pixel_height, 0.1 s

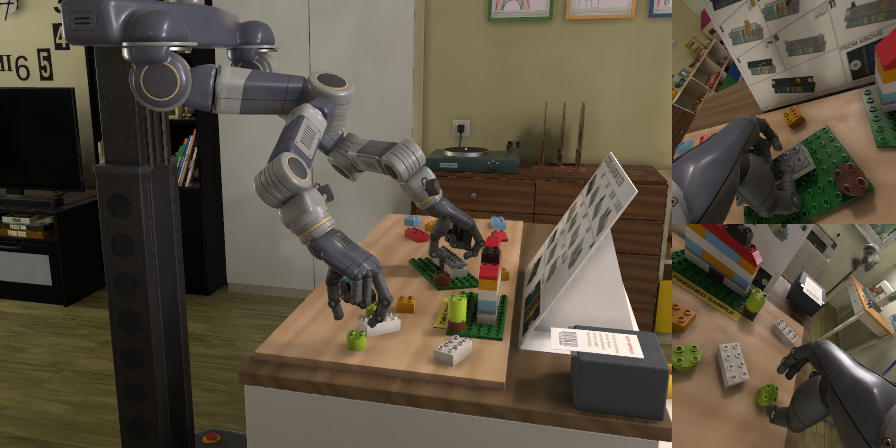R 28 387 976, 0 100 0, 93 0 -38, 43, tips 15 18 125, 24 75 125, 7 76 125, -10 40 66, -21 39 60. L 240 410 1323, -3 100 -3, -98 -3 -19, 21, tips 16 -22 106, 17 -72 108, 6 -44 69, -10 -41 61, -21 -40 55. Base. Camera 456, 0 24 97, 100 1 0

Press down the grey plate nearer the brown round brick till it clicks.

R355313069500500500501t500500500i500499500m500500500r499500500l500500500 L453250067501500499501t500500500i500500500m500500503r500501502l500501502 B500500500
